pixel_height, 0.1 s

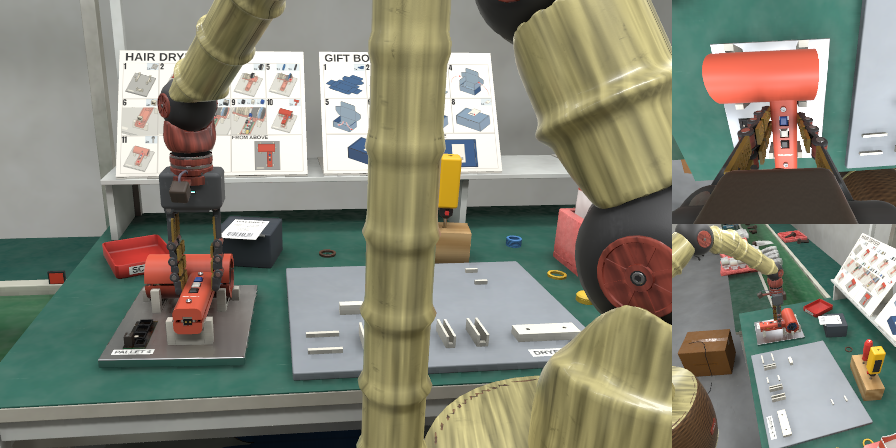R -218 389 881, -1 100 0, 100 1 5, 41. Base. Camera 475, 0 32 95, 100 -1 0

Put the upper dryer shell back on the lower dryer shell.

R198278082500500500491 B500500500
